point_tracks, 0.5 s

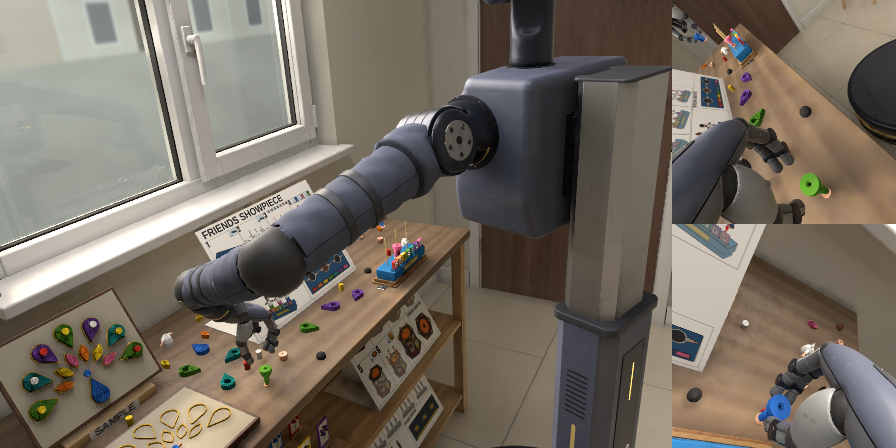R 126 -26 1560, 21 96 20, -61 -3 79, 18, tips 16 28 124, 24 61 126, 6 61 125, -10 42 58, -22 41 53. L -158 264 1104, 10 93 36, -65 34 -68, 36, tips 14 -22 124, 24 -72 125, 6 -72 125, -10 -40 66, -21 -39 60. Base. Camera 1443, -10 -93 -36
0: (370.1, 174.1, 1.536)
1: (382.8, 214.3, 1.545)
2: (374.0, 214.1, 1.575)
3: (0.016, 0.028, 0.124)
4: (0.024, 0.061, 0.126)
5: (0.006, 0.061, 0.125)
6: (-0.010, 0.042, 0.058)
7: (-0.022, 0.041, 0.053)
10: (249.2, 300.5, 1.060)
11: (248.2, 358.2, 1.085)
12: (268.3, 344.7, 1.123)
13: (0.014, -0.022, 0.124)
14: (0.024, -0.072, 0.125)
15: (0.006, -0.072, 0.125)
16: (-0.010, -0.040, 0.066)
17: (-0.021, -0.039, 0.060)
base: (0.000, 0.000, 0.000)

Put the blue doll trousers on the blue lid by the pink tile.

0: (395.2, 157.5, 1.492)
1: (398.3, 200.0, 1.517)
2: (397.0, 198.0, 1.539)
3: (0.016, 0.034, 0.123)
4: (0.023, 0.055, 0.125)
5: (0.006, 0.058, 0.124)
6: (-0.011, 0.043, 0.056)
7: (-0.022, 0.042, 0.051)
10: (249.3, 300.3, 1.060)
11: (248.4, 358.0, 1.085)
12: (268.3, 344.5, 1.123)
13: (0.015, -0.022, 0.124)
16: (-0.010, -0.041, 0.066)
